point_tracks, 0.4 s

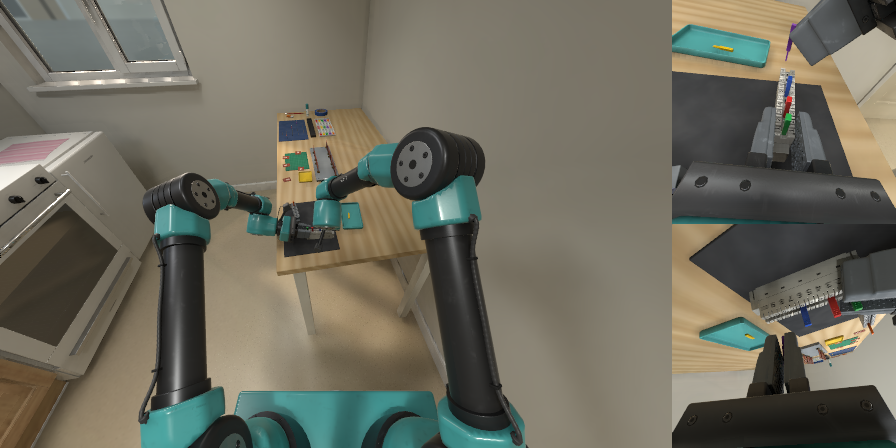R -34 1 866, -4 14 99, -99 -13 -2, 6. L -117 30 908, 96 14 23, 6 71 -70, 20. Camera 704, 0 -71 -71
0: (326.3, 218.3, 0.747)
1: (329.6, 223.8, 0.866)
2: (322.9, 222.9, 0.865)
10: (275.9, 226.3, 0.880)
11: (306.1, 234.1, 0.894)
12: (306.3, 226.9, 0.922)

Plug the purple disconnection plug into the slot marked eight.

0: (323.5, 220.6, 0.748)
1: (326.4, 225.9, 0.866)
2: (321.2, 226.1, 0.866)
10: (275.9, 226.7, 0.882)
11: (306.1, 232.6, 0.902)
12: (306.3, 229.0, 0.916)
